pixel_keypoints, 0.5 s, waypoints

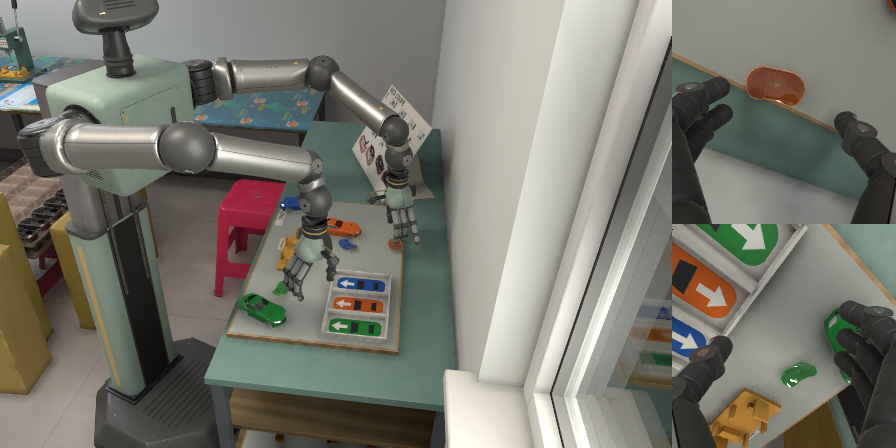R -57 145 1374, -5 85 52, -80 28 -53, 85, tips 0 -52 145, 23 51 147, 0 51 147, -23 51 147. L 179 10 1648, 3 84 54, -28 -51 81, 84, tips 0 52 145, 23 -50 147, 0 -50 147, -23 -102 130. Base. Camera 995, 2 -83 -55

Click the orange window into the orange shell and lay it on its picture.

R477527500t500499500i500500500m500500500r500500500 L561458502554499499566524505t500495500i500505500m500505500r500499499 B500500500
